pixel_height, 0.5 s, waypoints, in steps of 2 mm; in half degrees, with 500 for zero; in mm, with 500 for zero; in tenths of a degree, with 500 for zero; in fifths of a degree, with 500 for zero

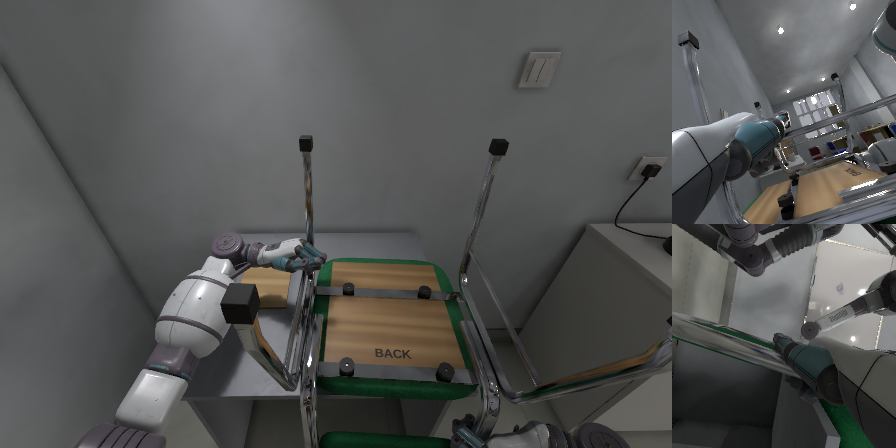R 268 725 272, -58 34 75, -82 -22 -53, 0, tips 81 119 98, 32 65 102, 7 58 86. L -35 519 490, 78 57 -25, -60 79 -8, 0, tips 72 -123 96, 32 -63 82, 7 -62 84. Base. Head 0 35. Camera 1397, 0 58 81, 100 0 0

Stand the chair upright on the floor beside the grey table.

R449414337501500500500t502498501i500495492m500499492 L322278439500500499500t500500500i501499494m500499493 B500500500
